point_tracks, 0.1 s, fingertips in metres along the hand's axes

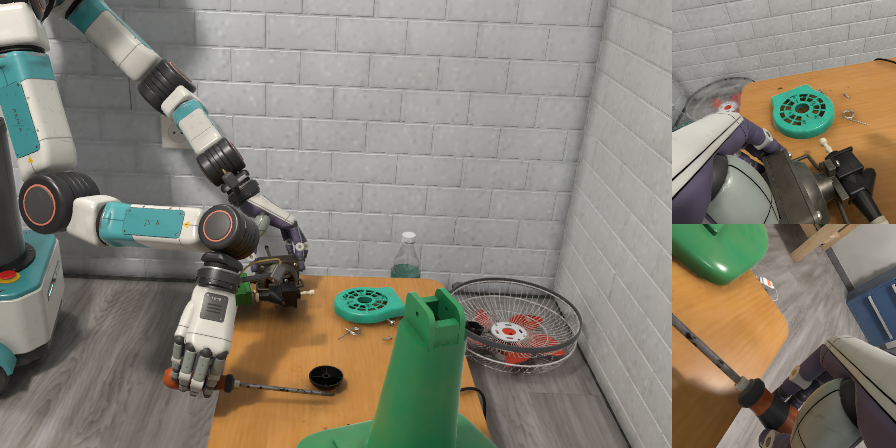R -191 229 1021, -28 88 39, 6 42 -90, 23, tips 15 25 121, 22 62 123, 3 65 123, -13 64 119, -27 59 108. L -109 76 1319, 1 100 -7, -97 -1 -25, 72, tips 15 -5 123, 21 -92 122, 4 -92 123, -12 -91 120, -28 -85 106. Camera 951, 4 -91 -41
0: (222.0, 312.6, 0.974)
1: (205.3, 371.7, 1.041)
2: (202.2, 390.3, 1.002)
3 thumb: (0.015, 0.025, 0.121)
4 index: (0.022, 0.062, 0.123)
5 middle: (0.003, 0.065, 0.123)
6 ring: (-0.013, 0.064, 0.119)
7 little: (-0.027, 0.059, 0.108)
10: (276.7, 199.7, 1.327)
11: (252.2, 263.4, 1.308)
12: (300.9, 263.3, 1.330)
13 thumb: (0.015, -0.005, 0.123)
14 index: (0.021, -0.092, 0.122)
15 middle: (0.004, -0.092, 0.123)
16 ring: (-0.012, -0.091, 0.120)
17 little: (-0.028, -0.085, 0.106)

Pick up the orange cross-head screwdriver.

0: (221.4, 312.7, 0.974)
1: (204.5, 375.1, 1.033)
2: (202.5, 387.3, 1.008)
3 thumb: (0.018, 0.068, 0.099)
4 index: (0.020, 0.034, 0.111)
5 middle: (0.005, 0.050, 0.116)
6 ring: (-0.012, 0.056, 0.117)
10: (276.2, 200.3, 1.328)
11: (255.5, 264.0, 1.311)
12: (296.6, 263.8, 1.330)
13 thumb: (0.016, -0.051, 0.109)
14 index: (0.020, -0.061, 0.121)
15 middle: (0.005, -0.075, 0.122)
16 ring: (-0.012, -0.084, 0.120)
